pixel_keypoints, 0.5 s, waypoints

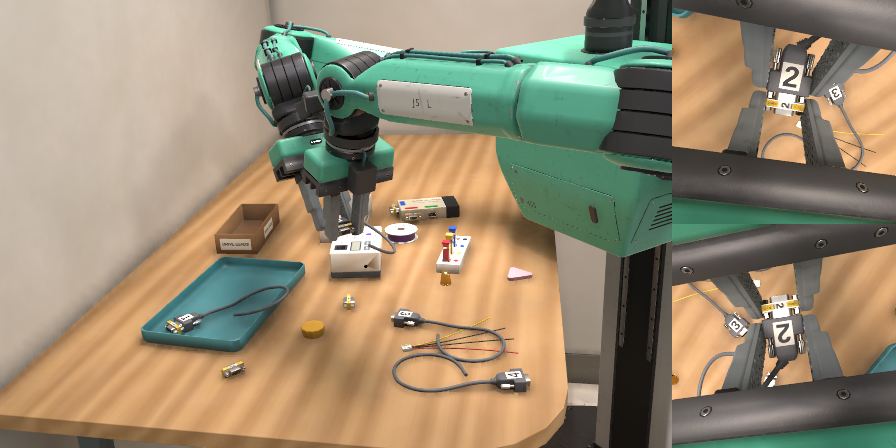R -4 -8 1081, 31 94 -14, -87 23 -43, 32. L 12 4 1056, -5 83 55, 87 -23 43, 30. Base. Camera 557, -7 -93 -36

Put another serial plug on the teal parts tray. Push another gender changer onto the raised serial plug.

R472374497513487494486497497 L518389492524501491499511495 B500500501
